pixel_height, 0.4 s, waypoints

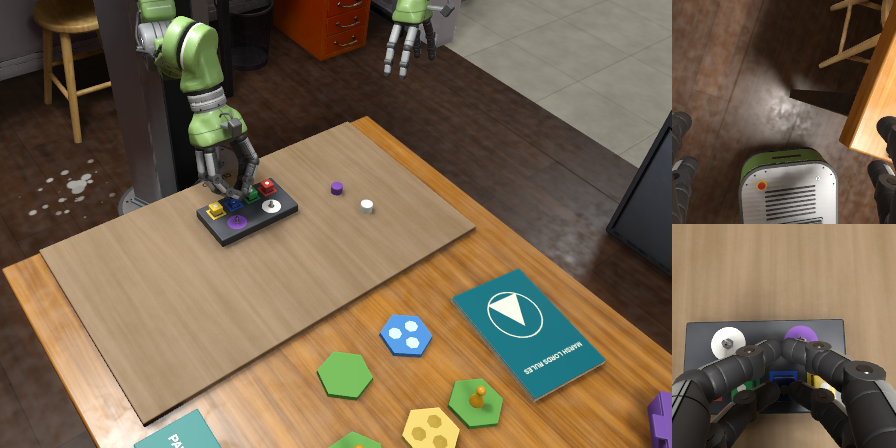R -121 754 809, 29 88 -36, -78 0 -62, 0, tips 18 -8 146, 18 5 146, -18 10 148, -18 -11 148. L 222 733 1236, 8 97 -24, -54 -15 -83, 126, tips 18 74 147, 18 -74 147, -18 -74 147, -18 74 147. Camera 832, 5 71 70, 100 -7 0

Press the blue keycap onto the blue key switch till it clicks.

R235190076500499500501t500502499i500496498m500492497r500508497 L410061099
